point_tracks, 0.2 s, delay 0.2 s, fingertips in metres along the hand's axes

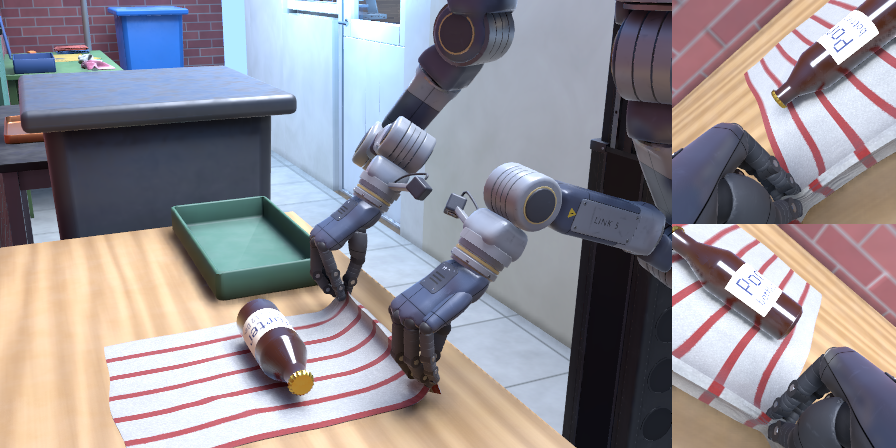R 6 99 1117, 2 95 30, -94 12 -33, 0, tips 13 38 125, 22 49 125, 4 51 125, -13 47 121, -28 49 109. L 99 172 897, -1 94 33, 94 -11 34, 0, tips 15 -36 125, 21 -50 125, 6 -48 125, -12 -47 122, -27 -49 110. Base. Camera 1287, 0 -95 -31
0: (338.1, 212.4, 1.082)
1: (345.5, 288.5, 1.121)
2: (333.0, 290.4, 1.114)
3 thumb: (0.013, 0.038, 0.125)
4 index: (0.022, 0.049, 0.125)
5 middle: (0.004, 0.051, 0.125)
6 ring: (-0.013, 0.047, 0.121)
7 little: (-0.028, 0.049, 0.109)
10: (422.4, 274.0, 0.858)
11: (425.5, 364.9, 0.900)
12: (410.5, 367.8, 0.894)
13 thumb: (0.015, -0.036, 0.125)
14 index: (0.021, -0.050, 0.125)
15 middle: (0.006, -0.048, 0.125)
16 ring: (-0.012, -0.047, 0.122)
17 little: (-0.027, -0.049, 0.110)
base: (0.000, 0.000, 0.000)

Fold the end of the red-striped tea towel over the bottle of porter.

0: (336.0, 205.7, 1.077)
1: (343.4, 282.3, 1.116)
2: (330.8, 284.3, 1.110)
3 thumb: (0.020, 0.077, 0.105)
4 index: (0.018, 0.027, 0.115)
5 middle: (0.005, 0.041, 0.120)
10: (420.2, 265.1, 0.852)
11: (423.5, 356.9, 0.895)
12: (408.4, 359.8, 0.889)
13 thumb: (0.020, -0.076, 0.104)
14 index: (0.019, -0.027, 0.114)
15 middle: (0.005, -0.039, 0.119)
